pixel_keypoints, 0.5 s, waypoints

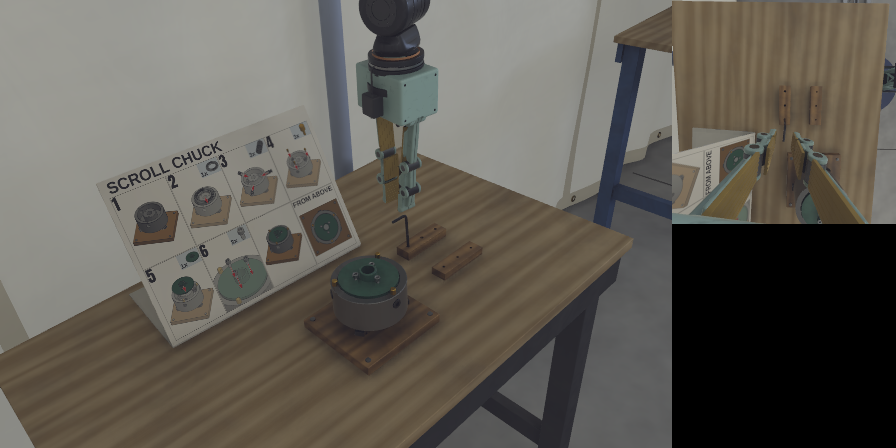R 114 -56 1122, 7 83 55, 57 42 -71, 30. Camera 1597, -8 -83 -56

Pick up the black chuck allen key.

R560369504552450504571465505
